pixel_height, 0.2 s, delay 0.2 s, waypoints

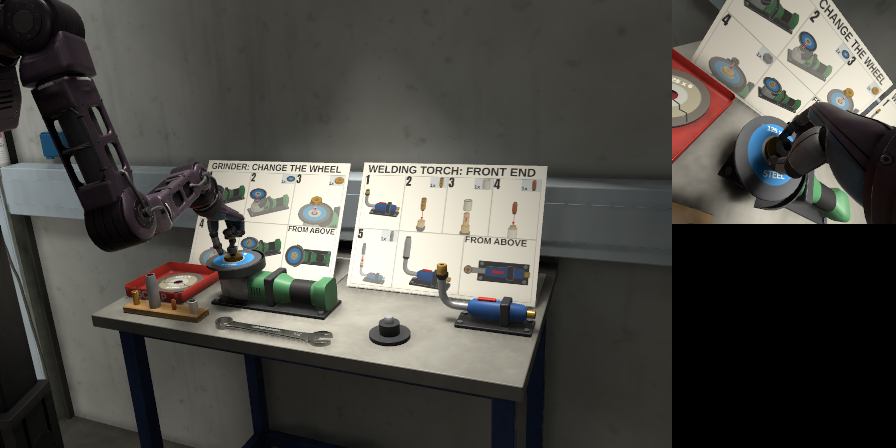R -275 422 1279, 0 100 0, 49 0 87, 14, tips 13 21 104, 14 60 106, 6 36 62, -8 34 53, -18 33 49. Base. Camera 550, -2 29 96, 100 7 0

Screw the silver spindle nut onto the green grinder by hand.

R235244128500500500498t500500500i498498500m500500500r500500503l500500501 B500500500
